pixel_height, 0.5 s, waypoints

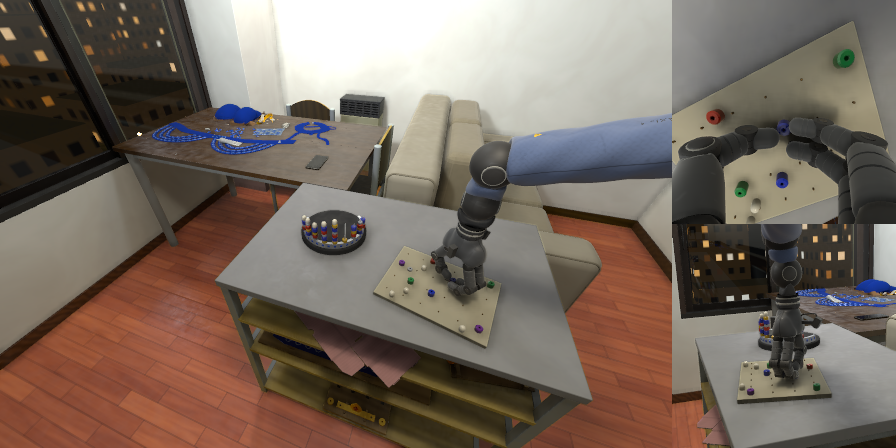R 313 601 510, 1 100 1, 47 1 -88, 9, tips 0 -17 158, 15 15 160, -15 14 159. Base. Camera 623, 0 61 79, 100 0 0

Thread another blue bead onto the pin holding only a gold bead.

R450281021500500500491t500505498i500495498m500497499 B500500500
